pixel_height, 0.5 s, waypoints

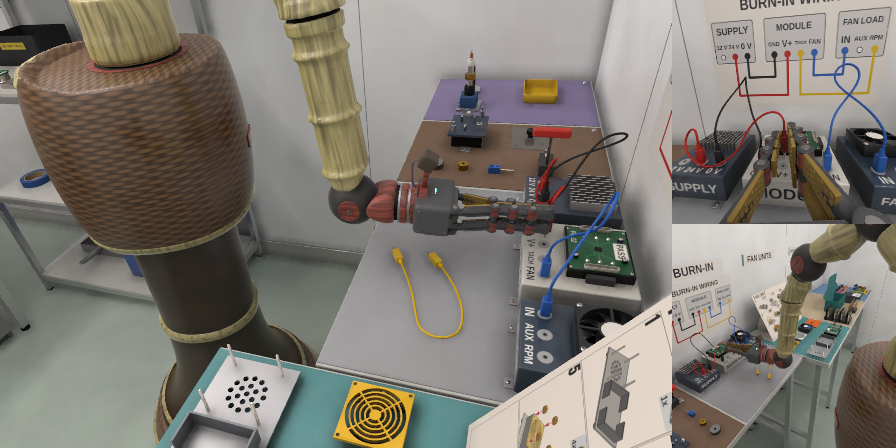R 255 433 585, 97 6 -22, -22 -1 -98, 11. Base. Camera 541, -6 58 81, 99 10 0

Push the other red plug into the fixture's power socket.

R536215104500500501489 B500500500
